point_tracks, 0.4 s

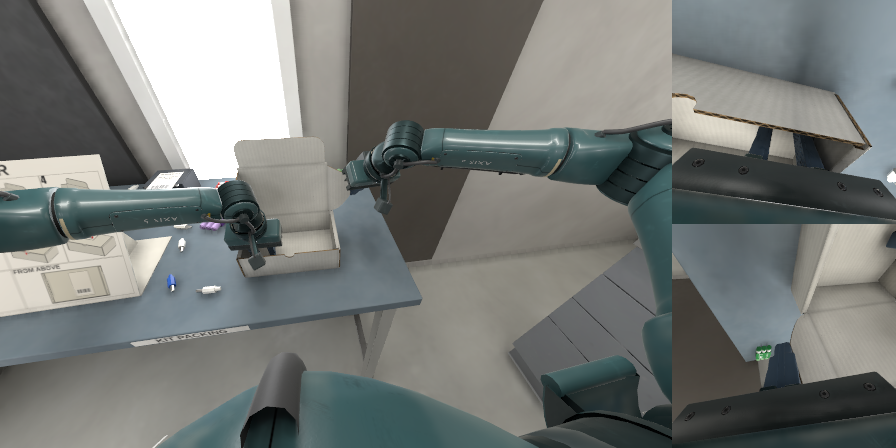R 44 -87 567, -33 21 92, -91 18 -37, 0. L -180 75 570, -3 54 84, -99 8 -10, 28. Base. Camera 449, 0 -75 -66
0: (375.9, 167.9, 0.456)
1: (355.8, 188.2, 0.570)
2: (348.8, 189.2, 0.563)
10: (251.0, 227.8, 0.469)
11: (254.5, 253.6, 0.568)
12: (273.8, 251.7, 0.572)
base: (0.000, 0.000, 0.000)

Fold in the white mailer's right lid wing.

0: (359.3, 176.8, 0.433)
1: (341.6, 196.3, 0.546)
2: (334.1, 197.5, 0.539)
10: (252.3, 233.3, 0.479)
11: (255.7, 258.4, 0.576)
12: (274.6, 256.6, 0.581)
base: (0.000, 0.000, 0.001)
